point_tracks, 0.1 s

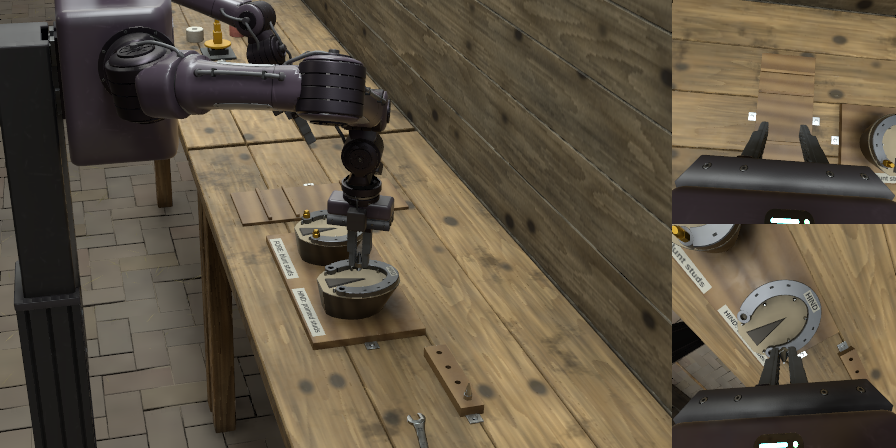R 41 63 1854, -2 89 45, 98 11 -19, 12. L -64 -199 2288, 40 77 50, 25 44 -86, 44. Camera 1029, 2 -89 -45
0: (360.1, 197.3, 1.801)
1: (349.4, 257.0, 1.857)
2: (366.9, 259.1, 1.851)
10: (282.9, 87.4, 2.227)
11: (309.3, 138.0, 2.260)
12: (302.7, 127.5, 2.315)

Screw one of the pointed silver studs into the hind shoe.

0: (345.2, 190.1, 1.831)
1: (338.3, 249.7, 1.886)
2: (349.3, 250.3, 1.884)
10: (283.0, 87.4, 2.227)
11: (309.3, 138.0, 2.260)
12: (302.8, 127.5, 2.315)
